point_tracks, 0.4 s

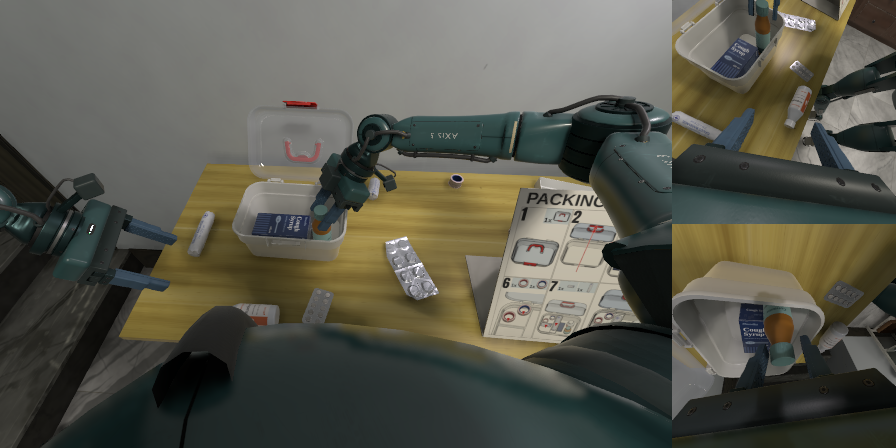R -33 -17 616, -51 66 55, 32 74 -59, 45. L -282 59 481, 65 37 67, 21 76 -62, 80. Base. Head -19 51. Camera 1346, 0 -63 -78
0: (350.4, 171.4, 0.550)
1: (315.1, 203.9, 0.635)
2: (324.1, 226.3, 0.597)
10: (71.4, 234.0, 0.401)
11: (157.5, 286.4, 0.450)
12: (167.2, 235.5, 0.511)
base: (0.000, 0.000, 0.000)
head: (-0.334, 0.894)

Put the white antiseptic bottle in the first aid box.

0: (351.2, 169.5, 0.547)
1: (315.6, 202.2, 0.632)
2: (324.9, 225.0, 0.594)
10: (71.2, 233.9, 0.400)
11: (157.5, 286.4, 0.449)
12: (167.1, 235.5, 0.511)
